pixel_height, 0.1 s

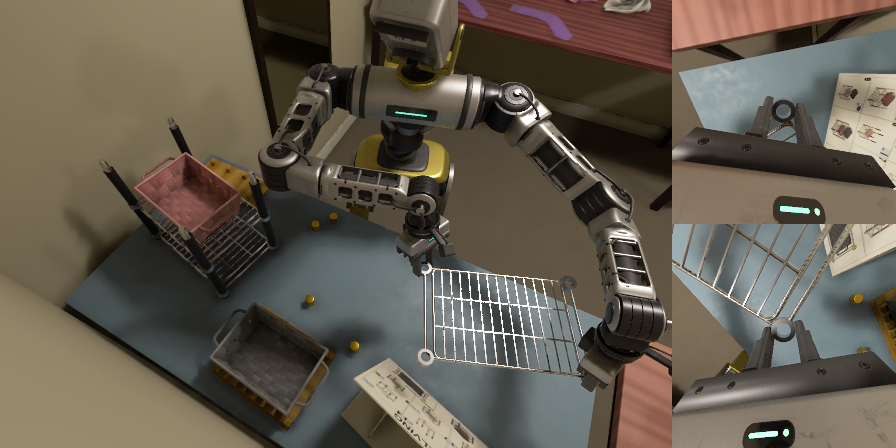R 183 762 405, 15 97 -21, -80 0 -60, 30. L 476 762 163, 16 97 -21, -79 0 -61, 30. Base. Camera 986, -2 82 57, 100 2 0

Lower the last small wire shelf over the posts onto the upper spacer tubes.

R410259260500499500491 L588374259499500499492 B500500500
